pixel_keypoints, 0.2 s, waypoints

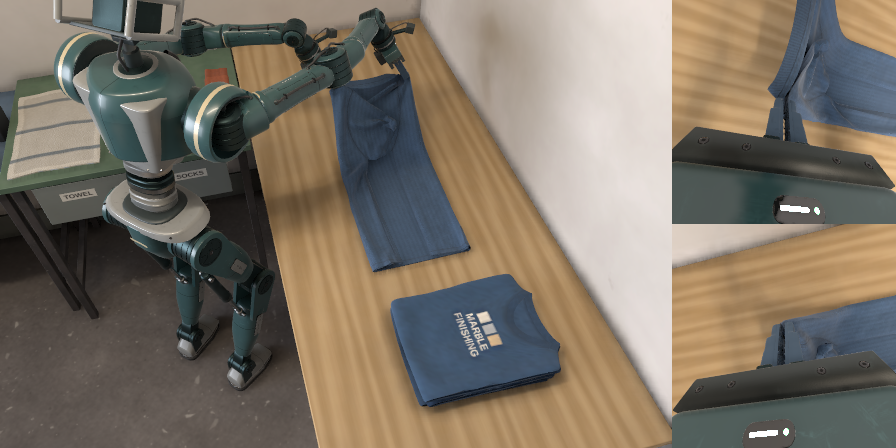R 209 -460 1836, 52 54 67, 20 68 -70, 5. L -7 -420 1808, 51 52 68, 22 69 -69, 4. Base. Camera 2114, -3 -65 -76

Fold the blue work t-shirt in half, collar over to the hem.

R550221485568263484569268487 L474238485497284487496280484 B500500500
